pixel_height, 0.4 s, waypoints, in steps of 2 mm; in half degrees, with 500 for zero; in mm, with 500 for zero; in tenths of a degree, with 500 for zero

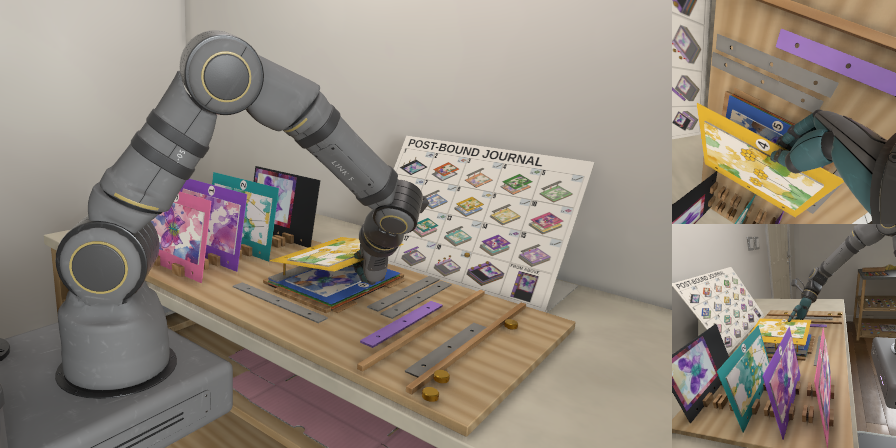R 56 337 949, -38 19 90, 16 98 -14, 0, tips 14 36 103, 18 44 105, 7 44 104. Base. Camera 1254, 1 28 96, 100 -5 0

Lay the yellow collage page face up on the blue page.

R355262454500500500500t503530482i498479488m497490494 B500500500
